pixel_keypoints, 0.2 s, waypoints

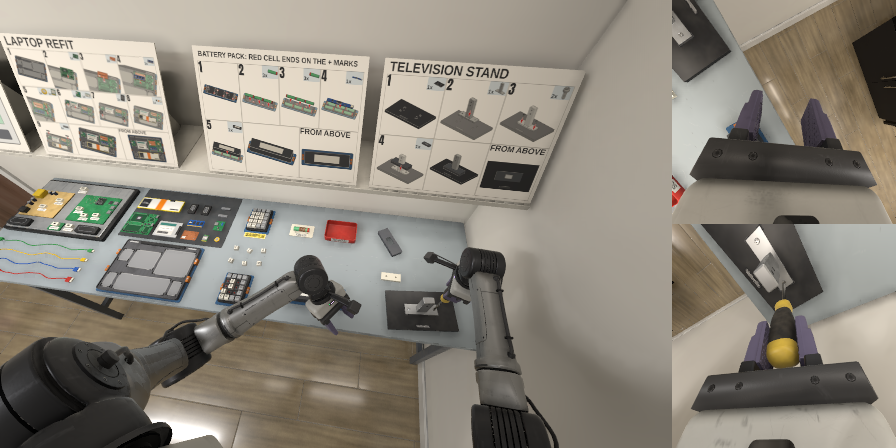R 330 190 740, -1 56 83, 43 -74 51, 29. L 9 258 706, 41 80 45, -71 59 -40, 50. Base. Head 40 56. Camera 911, 0 -56 -83

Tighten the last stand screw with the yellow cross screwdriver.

R634572494615602505617593485 L483596500 B500500500 E500500
